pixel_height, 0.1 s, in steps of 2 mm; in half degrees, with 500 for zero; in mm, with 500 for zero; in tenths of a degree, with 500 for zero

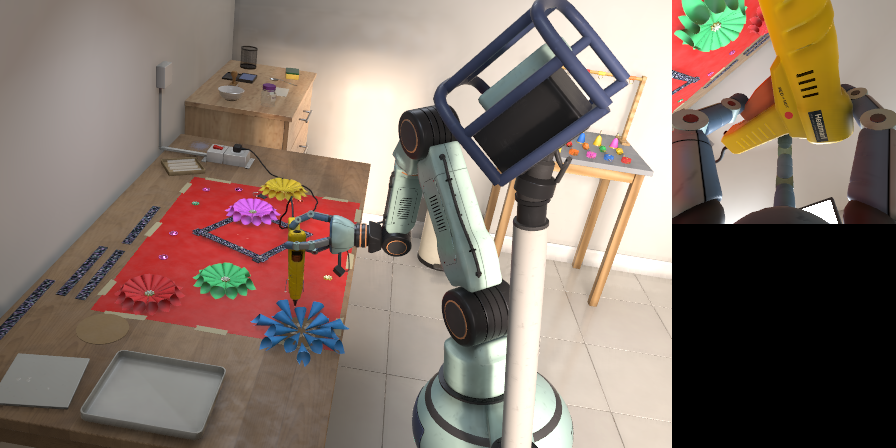R -7 769 1436, -99 12 6, -13 -90 -42, 75, tips 0 -52 146, 60 33 147, -12 9 145. Base. Camera 1722, 6 45 89, 99 -13 0

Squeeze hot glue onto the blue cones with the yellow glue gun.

R291220472488528498485t500511499i496497501m501493498 B500500500
